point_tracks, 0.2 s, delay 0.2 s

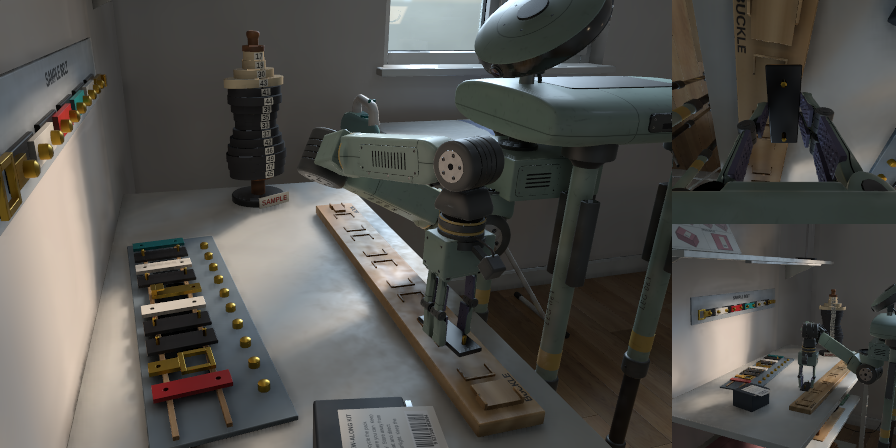R 168 148 811, -3 93 37, -91 13 -39, 39. Base. Camera 514, 2 -93 -37
0: (457.5, 249.2, 0.768)
1: (465.1, 319.4, 0.823)
2: (431.9, 327.3, 0.800)
base: (0.000, 0.000, 0.000)

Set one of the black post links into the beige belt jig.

0: (471.5, 263.3, 0.785)
1: (477.0, 332.9, 0.835)
2: (447.5, 337.4, 0.822)
